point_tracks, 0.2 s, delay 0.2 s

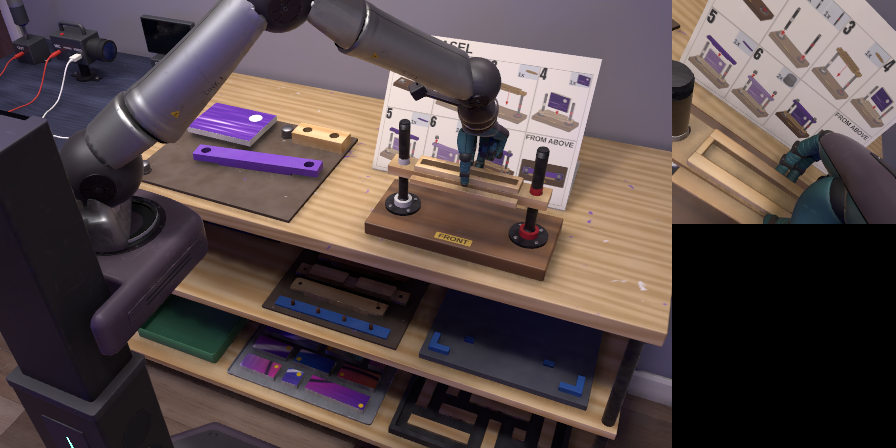R 244 -94 1222, -3 86 51, 44 -45 78, 37, tips 14 20 124, 23 72 125, 6 72 125, -10 43 56, -22 42 51. Base. Camera 847, -4 -78 -63
0: (477.3, 110.1, 1.160)
1: (463.5, 178.0, 1.199)
2: (472.3, 166.0, 1.244)
3: (0.014, 0.020, 0.124)
4: (0.023, 0.072, 0.125)
5: (0.006, 0.072, 0.125)
6: (-0.010, 0.043, 0.056)
7: (-0.022, 0.042, 0.051)
base: (0.000, 0.000, 0.000)

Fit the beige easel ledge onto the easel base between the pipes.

0: (474.7, 134.0, 1.191)
1: (462.7, 197.8, 1.236)
2: (469.1, 188.6, 1.269)
3: (0.017, 0.049, 0.116)
4: (0.022, 0.057, 0.121)
5: (0.005, 0.058, 0.120)
7: (-0.021, 0.041, 0.051)
